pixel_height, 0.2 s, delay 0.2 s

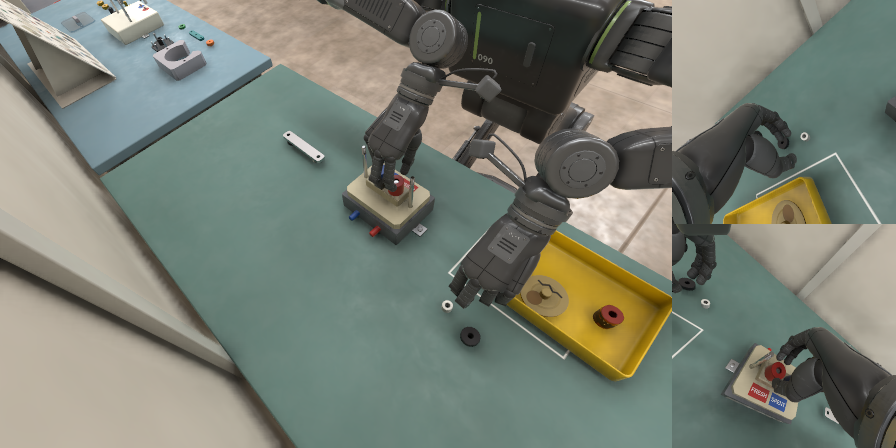R 49 487 418, 0 100 0, -72 0 -69, 28, tips 14 25 124, 24 68 125, 7 69 125, -10 43 56, -22 42 51. L 149 523 219, 1 100 0, 73 0 69, 28, tips 15 -25 124, 23 -68 125, 7 -68 125, -10 -40 66, -22 -39 59. Base. Camera 606, -11 83 55, 99 13 0

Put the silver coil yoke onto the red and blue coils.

R379158137500500500505t501497500i500503500m500502500r500499504l501498504 L449299041500500501501t500500500i500500500m500500500r499500500l500500499 B500500500
